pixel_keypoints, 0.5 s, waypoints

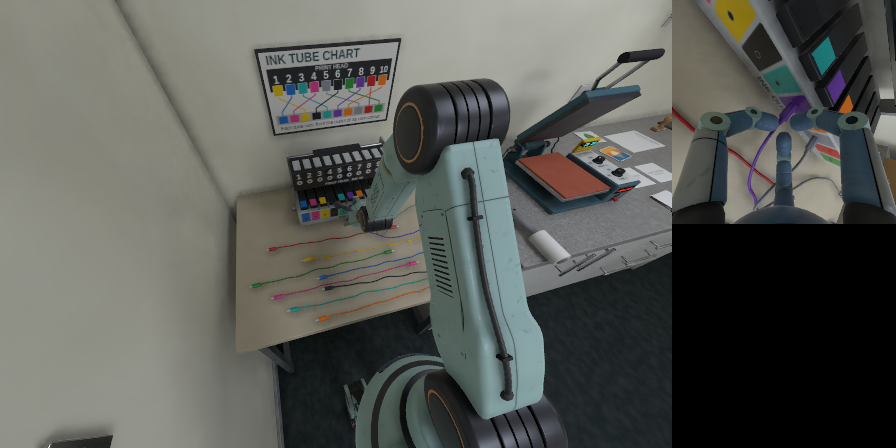R 71 -39 866, -14 -9 99, 78 -62 5, 15, tips 0 -16 133, 14 8 133, -14 8 132. Base. Head -14 52. Camera 1556, 0 -62 -78

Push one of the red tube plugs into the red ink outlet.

R520485442503491443511477450t500494500i505503500m494504500 B500500500 E497499
